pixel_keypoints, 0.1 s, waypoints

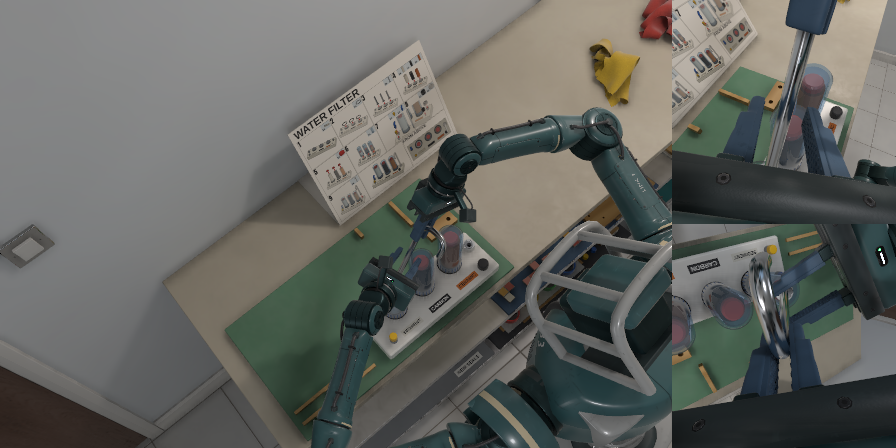R 171 18 1374, -27 70 66, -73 30 -61, 11. L 150 74 1426, 47 -50 73, 84 51 -20, 35. Base. Camera 2393, -13 -46 -88

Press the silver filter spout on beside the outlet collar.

R604447500585509497579513502 L546597499582561499558538500 B500500500
